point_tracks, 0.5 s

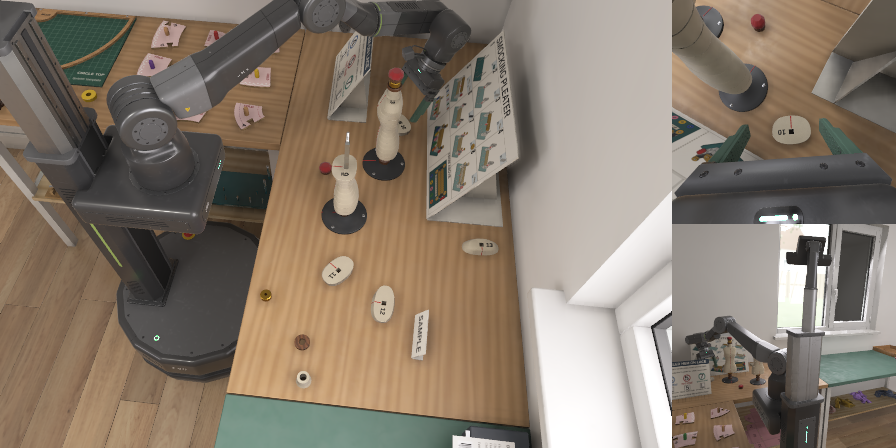R 185 -323 1400, -43 65 63, -44 -76 48, 99. Base. Camera 1096, 1 -54 -84
0: (427.3, 66.3, 1.325)
1: (414.8, 118.1, 1.371)
2: (392.5, 89.7, 1.429)
base: (0.000, 0.000, 0.000)

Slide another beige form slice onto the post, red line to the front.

0: (422.6, 82.0, 1.382)
1: (409.7, 131.0, 1.428)
2: (389.3, 102.8, 1.486)
